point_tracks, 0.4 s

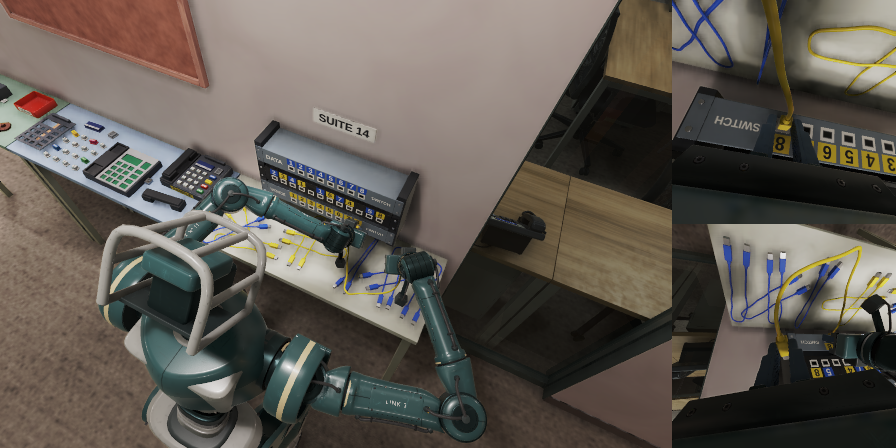R 178 110 1064, -1 7 100, -100 -7 0, 14. L 61 18 1258, 29 -11 95, -90 -38 23, 22. Base. Camera 1929, 4 -59 -81
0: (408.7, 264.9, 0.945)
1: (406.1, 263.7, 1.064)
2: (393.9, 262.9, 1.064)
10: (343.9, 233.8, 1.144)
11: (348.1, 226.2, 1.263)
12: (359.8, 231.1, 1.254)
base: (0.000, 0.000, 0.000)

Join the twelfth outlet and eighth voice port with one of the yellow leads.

0: (406.2, 262.4, 0.949)
1: (401.6, 261.7, 1.069)
2: (394.3, 261.2, 1.069)
10: (343.5, 233.5, 1.140)
11: (347.9, 225.9, 1.258)
12: (359.6, 230.8, 1.249)
